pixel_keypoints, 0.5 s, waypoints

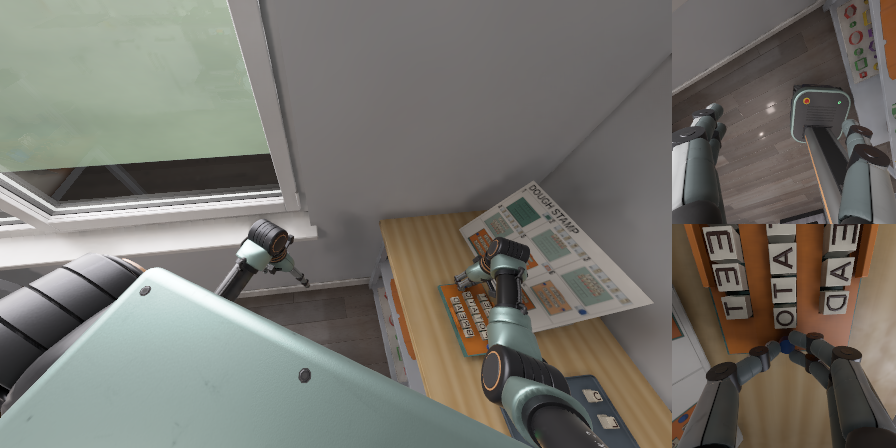R 453 212 783, 0 58 81, -99 9 -7, 8, tips 0 -12 145, 12 13 146, -12 13 146. L -162 168 729, 0 58 81, 92 32 -23, 126, tips 0 75 145, 12 -74 147, -12 -74 147. Base. Camera 804, 0 -58 -81

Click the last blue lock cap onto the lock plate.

R646568497635587499621589497t500486500i500514500m500514500 L442550500469588500431563500 B500500500
